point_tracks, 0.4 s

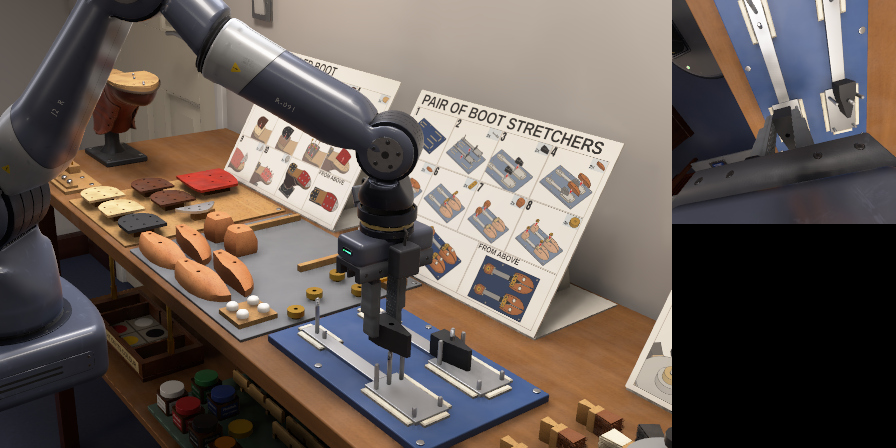R 57 120 1040, -2 93 36, 81 -19 55, 24. Base. Camera 577, 2 -93 -36
0: (385.5, 229.9, 0.997)
1: (367.2, 325.8, 1.028)
2: (395.2, 316.6, 1.052)
base: (0.000, 0.000, 0.000)

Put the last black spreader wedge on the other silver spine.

0: (384.8, 234.4, 0.999)
1: (374.1, 327.4, 1.036)
2: (387.4, 323.0, 1.048)
